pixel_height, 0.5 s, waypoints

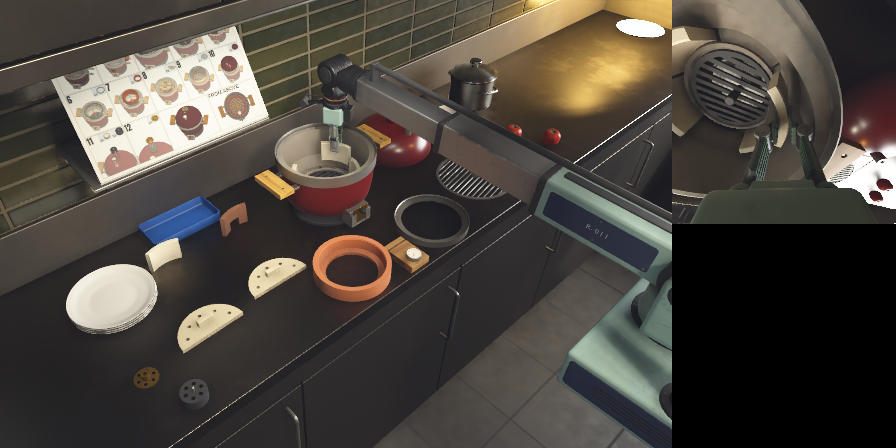R 0 890 1375, 1 100 2, 32 -3 95, 13. Base. Camera 1028, 0 65 76, 100 0 0

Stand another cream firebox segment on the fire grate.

R335145133500500500487 B499500500
